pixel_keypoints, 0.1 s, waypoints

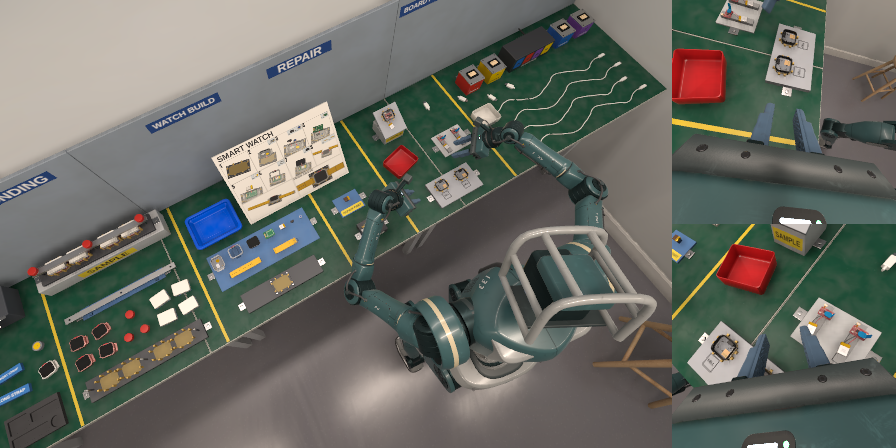R 447 -278 1398, -63 11 77, 22 -92 32, 44. L 269 -93 1310, 64 -12 76, 50 81 -30, 28. Base. Camera 2159, -2 -34 -94

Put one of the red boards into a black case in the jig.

R646374501614391505620371504 L558462500 B500499500
